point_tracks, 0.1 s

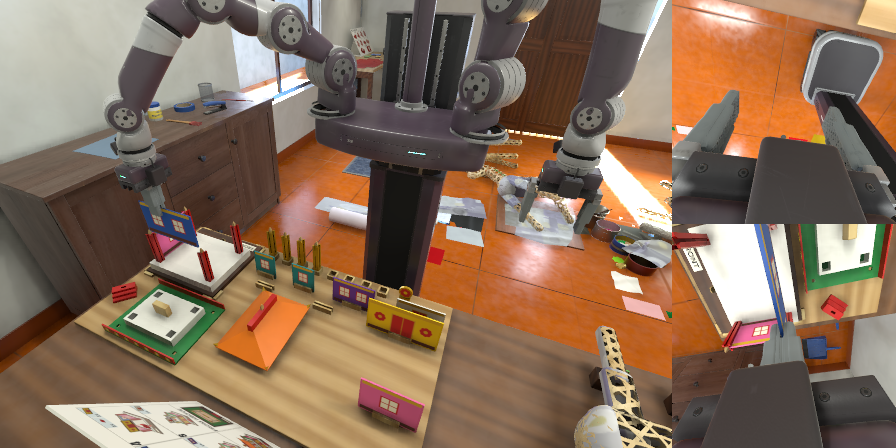R -417 -35 783, -1 81 58, -42 52 -74, 2. L 456 -8 713, 0 82 57, -91 -24 34, 94. Base. Camera 1384, 1 -82 -58
0: (140.0, 160.9, 0.714)
1: (160.6, 206.0, 0.792)
2: (152.9, 210.6, 0.775)
10: (572.1, 167.8, 0.645)
11: (519.8, 213.3, 0.732)
12: (580.1, 225.9, 0.694)
base: (0.000, 0.000, 0.000)

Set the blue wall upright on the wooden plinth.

0: (140.6, 163.0, 0.717)
1: (160.7, 207.9, 0.794)
2: (153.8, 212.1, 0.779)
10: (572.1, 167.8, 0.644)
11: (519.7, 213.3, 0.732)
12: (580.0, 225.9, 0.694)
